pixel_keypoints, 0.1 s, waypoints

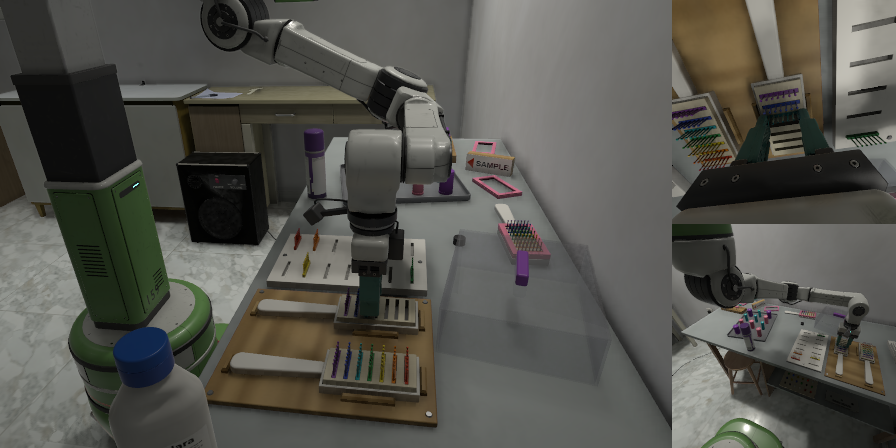R 54 113 703, 2 89 45, 15 -45 88, 42. Base. Camera 1314, -3 -89 -45

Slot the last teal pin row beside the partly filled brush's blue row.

R535505500532629493535588506 B500500500
